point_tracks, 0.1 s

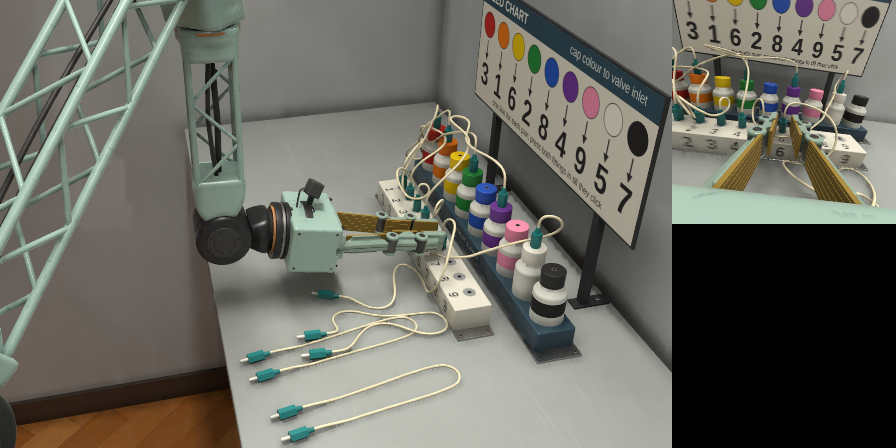R 149 17 1280, 96 3 28, 22 52 -82, 26. Base. Camera 1630, -1 -84 -54
0: (356.1, 231.5, 1.246)
1: (420.9, 226.1, 1.298)
2: (429.6, 240.8, 1.261)
base: (0.000, 0.000, 0.000)

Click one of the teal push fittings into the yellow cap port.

0: (352.7, 212.1, 1.231)
1: (417.7, 217.7, 1.285)
2: (424.7, 232.6, 1.247)
